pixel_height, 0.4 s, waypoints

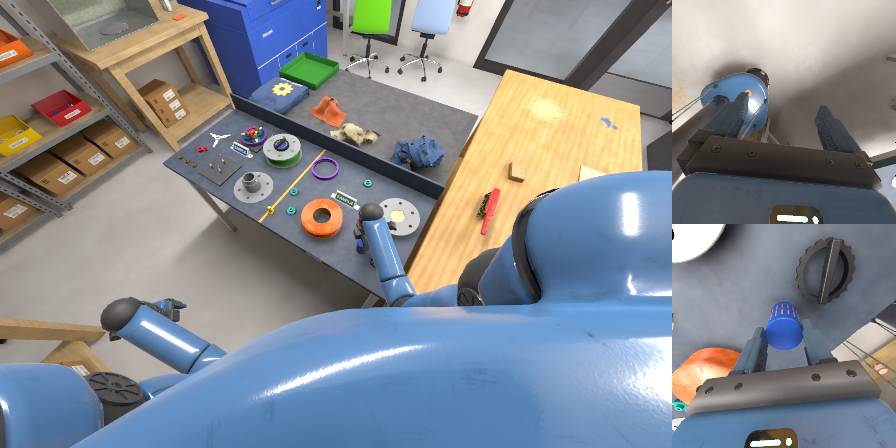R 113 839 377, 0 100 0, 25 0 -97, 49. L -509 796 70, 0 100 0, -28 0 96, 94. Base. Camera 913, 0 88 48, 100 0 0

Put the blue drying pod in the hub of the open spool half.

R362235143500500500498 L179322116
